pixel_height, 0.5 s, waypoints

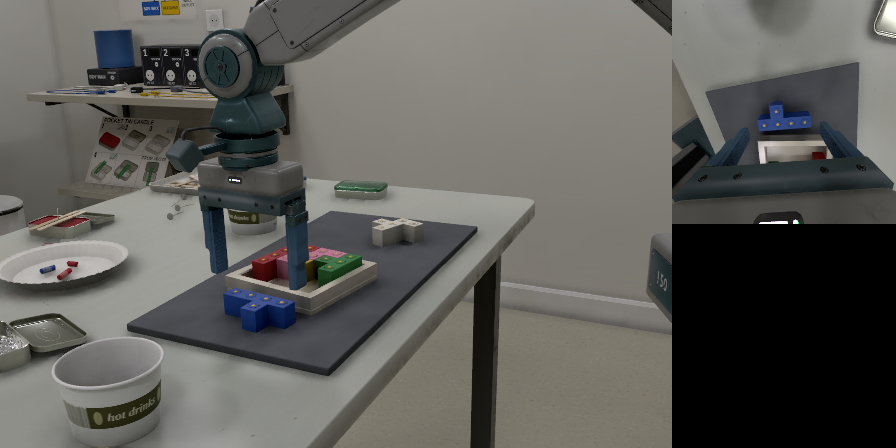R -97 274 744, 0 100 0, -84 0 54, 100. Camera 344, -1 29 96, 100 3 0

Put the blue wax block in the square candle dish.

R258293039501501501500
